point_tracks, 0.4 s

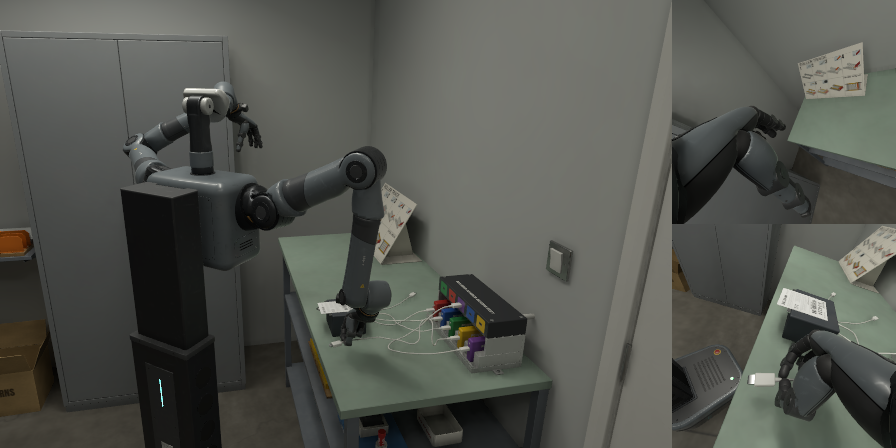R 27 347 1429, -31 94 14, -2 -15 99, 0, tips 17 37 108, 24 51 109, 6 44 69, -13 41 62. L -330 -293 1857, -1 95 30, -47 26 -84, 96, tips 17 13 122, 29 -106 123, 6 -107 125, -18 -107 121. Base. Camera 1668, 1 -95 -30
0: (357.3, 304.5, 1.412)
1: (344.3, 343.6, 1.419)
2: (344.1, 340.9, 1.439)
3: (0.017, 0.037, 0.108)
4: (0.024, 0.051, 0.109)
5: (0.006, 0.044, 0.069)
6: (-0.013, 0.041, 0.062)
10: (246.3, 113.2, 1.821)
11: (237.8, 147.6, 1.808)
12: (257.0, 143.7, 1.906)
13: (0.017, 0.013, 0.122)
14: (0.029, -0.106, 0.123)
15: (0.006, -0.107, 0.125)
16: (-0.018, -0.107, 0.121)
base: (0.000, 0.000, 0.000)

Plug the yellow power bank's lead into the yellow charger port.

0: (359.8, 302.9, 1.414)
1: (348.0, 342.8, 1.417)
2: (346.9, 340.1, 1.437)
3: (0.018, 0.040, 0.106)
4: (0.024, 0.048, 0.107)
10: (246.2, 113.3, 1.821)
11: (237.8, 147.6, 1.808)
12: (256.9, 143.7, 1.906)
